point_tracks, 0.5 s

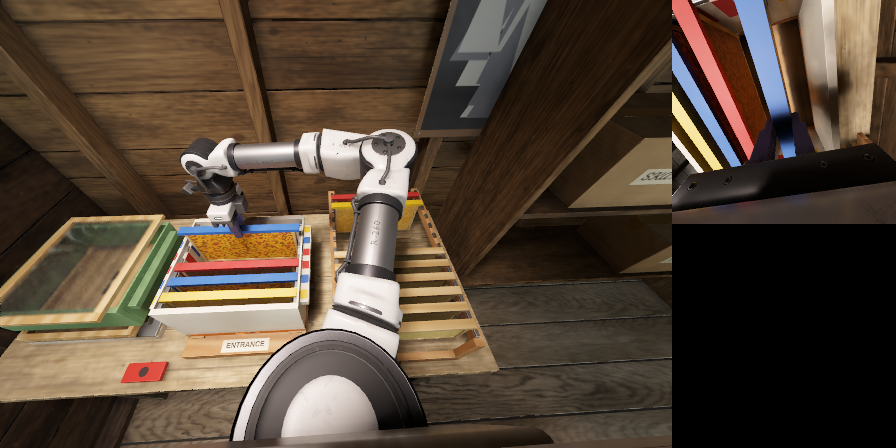R -267 15 622, 0 66 75, -4 -75 66, 21. Base. Camera 731, 0 -66 -76
0: (222.4, 196.2, 0.532)
1: (236.9, 234.4, 0.608)
2: (240.5, 222.9, 0.636)
base: (0.000, 0.000, 0.000)

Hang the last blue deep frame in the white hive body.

0: (226.1, 204.0, 0.550)
1: (240.6, 237.1, 0.634)
2: (242.3, 231.5, 0.647)
